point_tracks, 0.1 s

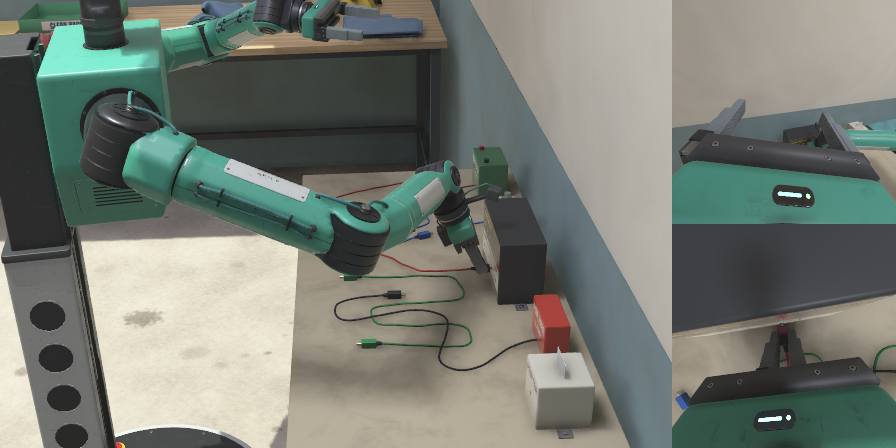R 291 82 1918, 46 79 40, 1 45 -89, 13. L 61 -411 1956, 95 17 -26, -31 54 -78, 110. Camera 993, -4 -89 -45
0: (454.7, 216.7, 1.870)
1: (478.1, 260.0, 1.932)
2: (480.4, 267.9, 1.903)
10: (309.5, 16.4, 1.987)
11: (355.1, 35.1, 1.905)
12: (373.4, 11.6, 2.007)

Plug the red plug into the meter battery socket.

0: (459.9, 216.9, 1.869)
1: (484.3, 261.4, 1.926)
2: (485.7, 266.3, 1.908)
10: (310.2, 16.6, 1.988)
11: (355.8, 35.4, 1.905)
12: (374.0, 11.9, 2.007)
